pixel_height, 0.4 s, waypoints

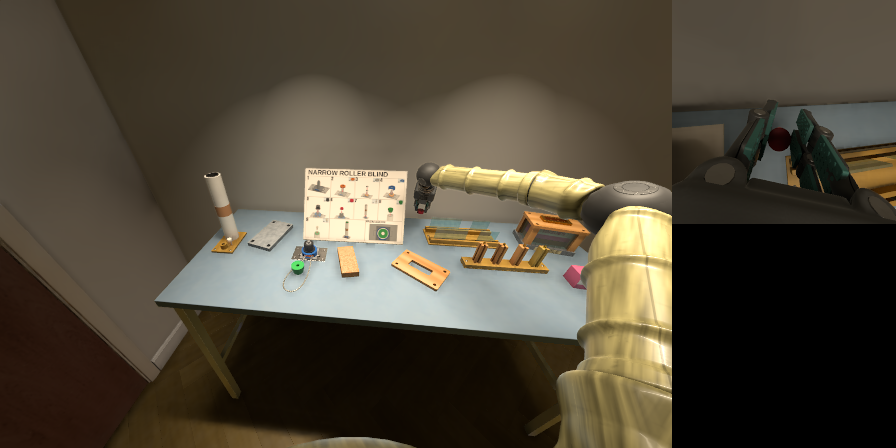R 395 504 901, 23 84 49, 91 0 -42, 28. Head -11 34. Camera 607, 0 56 83, 100 0 0

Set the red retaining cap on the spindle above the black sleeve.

R422215136500494501492
